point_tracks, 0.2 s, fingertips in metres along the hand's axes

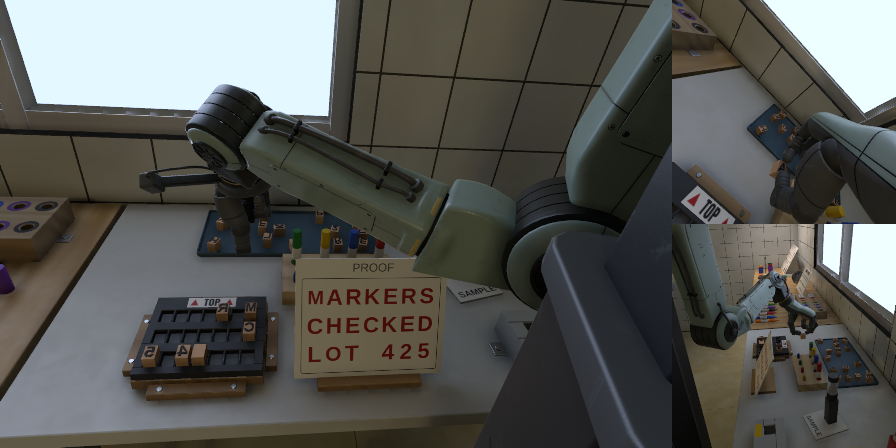R -147 28 652, 3 84 55, -19 -53 82, 7, tips 22 38 128, 24 73 131, 8 54 76, -13 51 67. Base. Camera 470, 8 -84 -54
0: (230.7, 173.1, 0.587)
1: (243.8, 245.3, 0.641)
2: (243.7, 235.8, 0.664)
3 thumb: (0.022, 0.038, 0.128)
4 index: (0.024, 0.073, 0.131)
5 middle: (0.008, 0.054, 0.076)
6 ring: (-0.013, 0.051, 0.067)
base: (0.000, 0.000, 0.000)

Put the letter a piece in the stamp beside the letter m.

0: (224.8, 195.3, 0.541)
1: (237.9, 270.8, 0.596)
2: (239.0, 262.6, 0.613)
3 thumb: (0.023, 0.045, 0.125)
4 index: (0.025, 0.066, 0.128)
5 middle: (0.008, 0.053, 0.076)
